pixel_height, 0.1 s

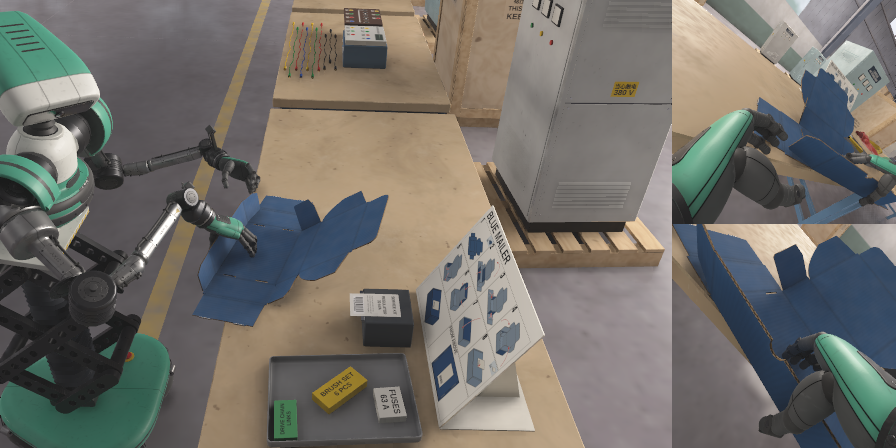R -245 996 1311, 4 100 1, 96 -4 29, 82, tips 16 -1 124, 21 95 126, 4 96 126, -13 95 122, -28 96 107. L -263 964 1610, 10 17 -98, -99 2 -10, 61, tips 15 -8 124, 21 -85 125, 4 -85 125, -14 -80 122, -28 -81 111. Base. Camera 1012, 2 56 83, 100 -4 0

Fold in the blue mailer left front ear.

R232256000499500506483t499501500m502486501r500500500l500500500 L251178072525514498504t500501500i500498500m501497500r501492500l502494498 B502500498
